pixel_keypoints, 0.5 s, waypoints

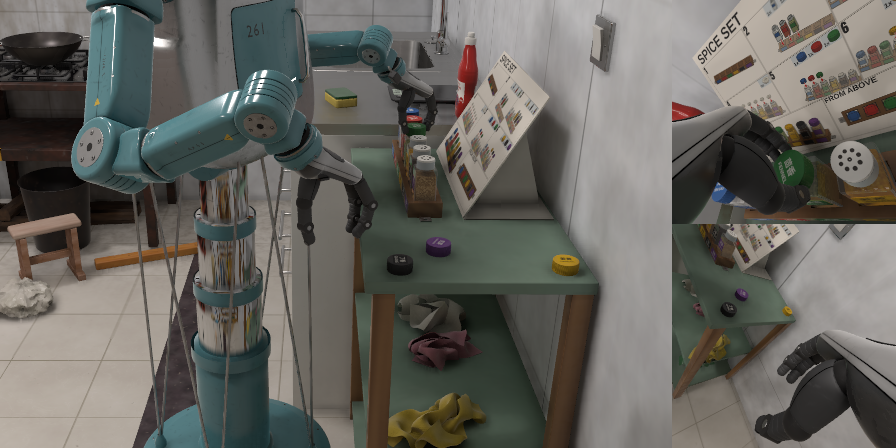R -6 9 1109, -2 91 42, 86 -20 47, 54, tips 15 12 124, 21 81 126, 4 81 125. L 186 -226 1844, 1 91 41, -88 20 -43, 40, tips 16 -18 124, 21 -73 125, 4 -74 125. Base. Camera 680, 1 -91 -41

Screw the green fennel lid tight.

R496386501474515501516500500t500501500i500500500m500500500 L580277500570352511587357487t501483497i500512498m500506499 B500500500
